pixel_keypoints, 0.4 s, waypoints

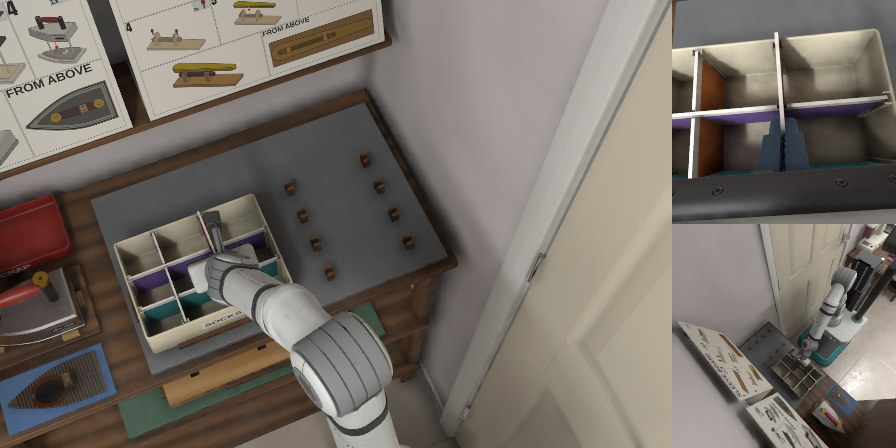R -210 62 1564, -24 -10 97, 92 -35 19, 2. Base. Camera 1505, 0 -46 -89

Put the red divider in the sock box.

R390573511373562510391553511 B500500500
